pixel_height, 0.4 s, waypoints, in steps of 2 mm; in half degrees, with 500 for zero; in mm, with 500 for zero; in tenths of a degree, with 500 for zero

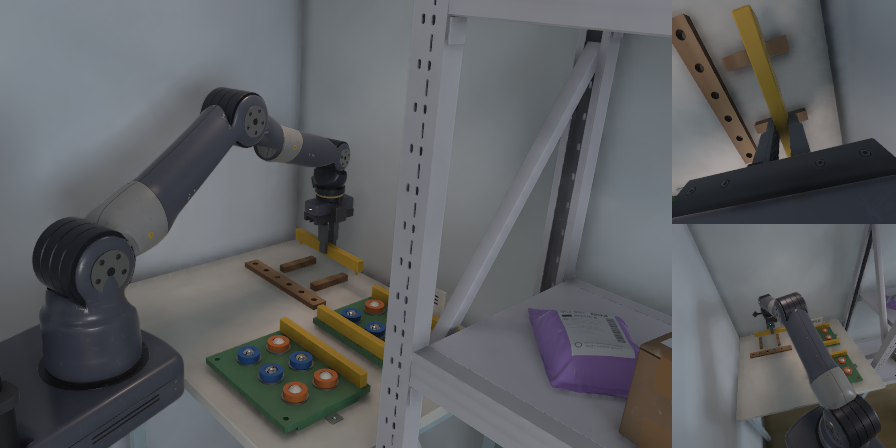R 9 596 1399, 1 100 1, 77 -1 63, 15. Base. Camera 1481, 2 36 93, 100 -5 0

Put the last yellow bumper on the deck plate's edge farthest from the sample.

R308264451500500500485 B500500500
